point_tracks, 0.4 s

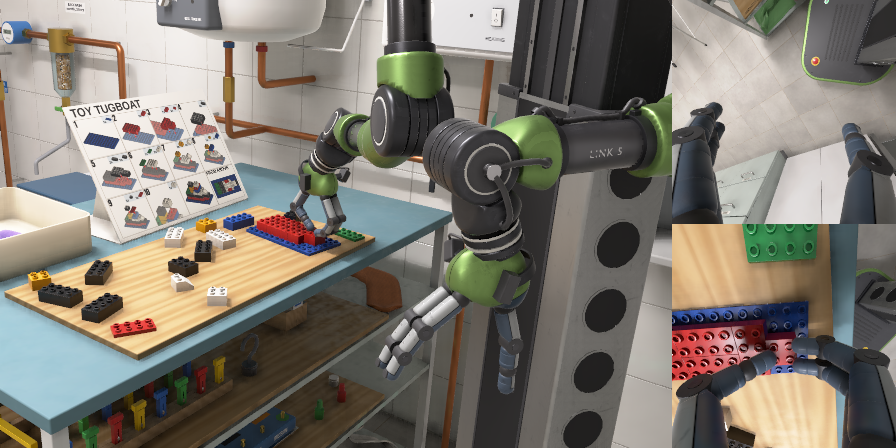R -42 20 1442, -5 94 32, 75 25 -61, 14, tips 0 -16 129, 12 16 131, -12 15 131. L 124 159 755, -31 92 23, 91 22 36, 126, tips 0 75 145, 12 -74 147, -12 -74 147. Base. Camera 529, 5 -94 -32
0: (317.1, 176.3, 1.403)
1: (308.7, 230.4, 1.452)
2: (321.0, 234.7, 1.431)
3: (0.000, -0.016, 0.129)
4: (0.012, 0.016, 0.131)
5: (-0.012, 0.015, 0.131)
10: (490.4, 270.0, 0.727)
11: (505.4, 379.8, 0.781)
12: (390.4, 360.3, 0.729)
13: (0.000, 0.075, 0.145)
14: (0.012, -0.074, 0.147)
15: (-0.012, -0.074, 0.147)
base: (0.000, 0.000, 0.000)

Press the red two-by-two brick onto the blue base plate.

0: (317.0, 183.9, 1.408)
1: (311.2, 238.5, 1.453)
2: (318.2, 241.0, 1.440)
3: (0.000, -0.006, 0.124)
4: (0.012, 0.007, 0.127)
5: (-0.012, 0.008, 0.127)
10: (490.9, 270.4, 0.727)
11: (505.8, 380.4, 0.781)
12: (390.7, 360.9, 0.729)
